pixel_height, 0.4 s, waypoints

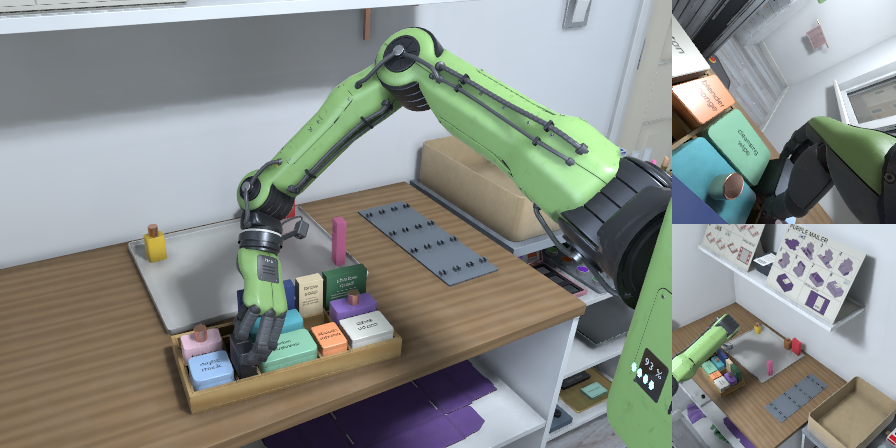R -119 590 703, -41 89 -19, 43 0 -90, 50, tips 17 12 125, 20 77 125, 4 77 125, -10 40 66. Base. Camera 662, 1 48 88, 100 -2 0

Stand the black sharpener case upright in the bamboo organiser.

R246356051499501499485t500508500i500496499m500497499r500500500 B500500501
